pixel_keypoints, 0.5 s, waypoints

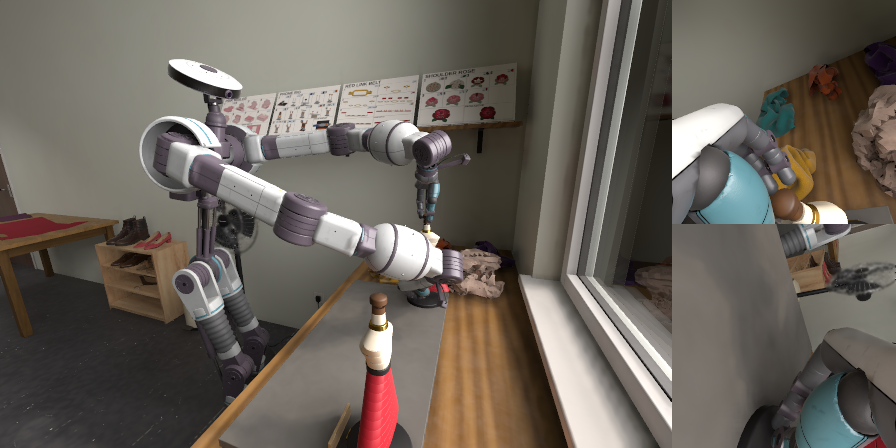R 285 253 1091, 34 55 76, -88 -10 46, 0, tips 19 49 152, 26 65 155, 9 55 85. L 310 -31 1048, 4 97 24, -4 24 -97, 40, tips 22 -28 153, 34 -88 155, 9 -89 155. Base. Camera 1378, -4 -97 -25

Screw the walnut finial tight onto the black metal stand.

R574588504582610502576608502t501502499i501499500m500500500 L591432500591488506588483496t499498500i500502500m500502500 B500500500
